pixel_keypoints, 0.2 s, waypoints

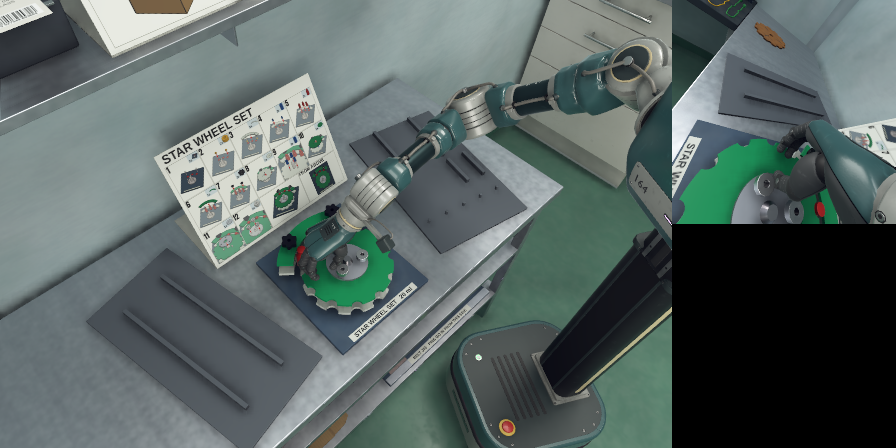R -22 96 1101, -1 59 81, -93 29 -22, 26, tips 13 31 123, 24 72 126, 6 72 125, -10 40 66, -21 40 59. Base. Camera 1812, 1 -59 -80

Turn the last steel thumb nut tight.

R496516504507557504484569503t498490501i500499500m500500500r500500500l500500500 B500500500
